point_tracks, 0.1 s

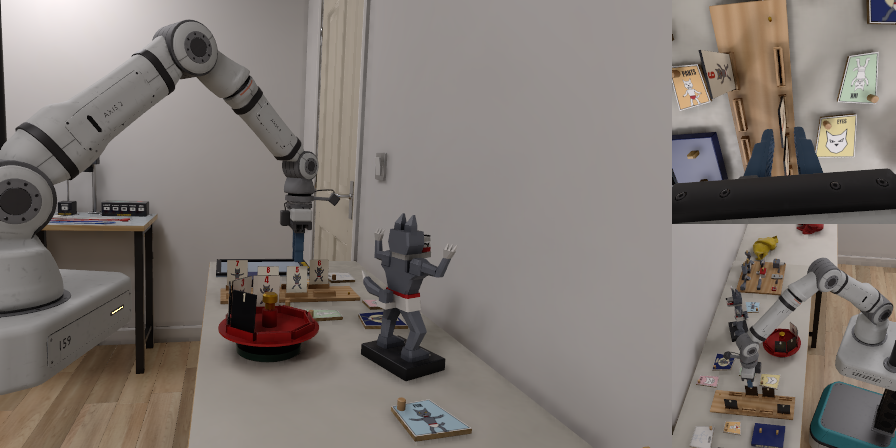R -95 80 1172, -4 99 13, 23 14 -96, 22. Camera 351, 5 -99 -13
0: (298.1, 207.0, 1.156)
1: (295.4, 253.3, 1.192)
2: (298.0, 256.7, 1.152)

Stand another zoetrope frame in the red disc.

0: (298.0, 214.1, 1.158)
1: (295.2, 260.1, 1.194)
2: (297.8, 263.8, 1.154)
